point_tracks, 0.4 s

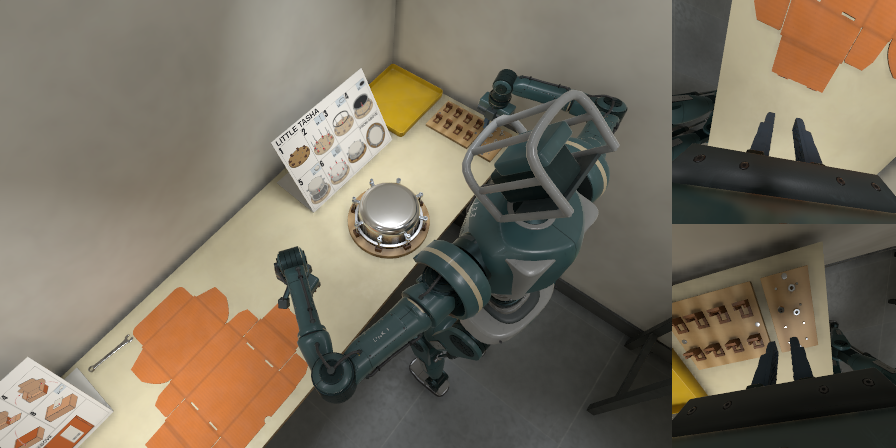R 539 -341 1612, 7 48 88, 75 56 -36, 18. L -94 190 1292, 6 49 87, -85 -44 30, 26. Base. Camera 1381, -6 -48 -88
0: (497.2, 101.3, 1.507)
1: (484.2, 123.1, 1.619)
2: (493.7, 128.3, 1.605)
10: (295.7, 274.3, 1.187)
11: (294.6, 286.9, 1.299)
12: (308.2, 294.9, 1.285)
base: (0.000, 0.000, 0.000)

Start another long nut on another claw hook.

0: (511.4, 101.8, 1.551)
1: (497.7, 123.1, 1.662)
2: (507.4, 127.8, 1.649)
10: (295.7, 274.2, 1.187)
11: (294.6, 286.9, 1.299)
12: (308.2, 294.9, 1.285)
